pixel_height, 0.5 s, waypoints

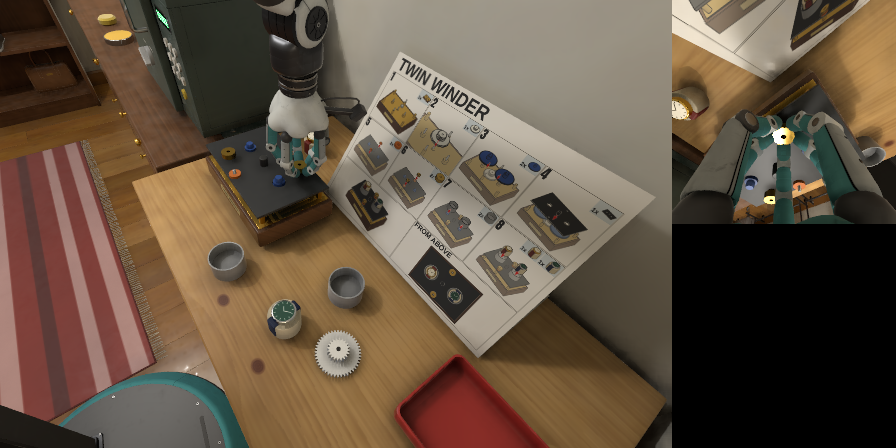R -45 412 502, 0 100 0, -84 0 -54, 21, tips 0 -18 146, 17 -4 147, 10 15 147, -11 15 146, -17 -7 147. Camera 505, 4 76 65, 100 -5 0

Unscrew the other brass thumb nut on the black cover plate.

R299163093500500500514t500492500i509497500m505506500r495507500l492498500
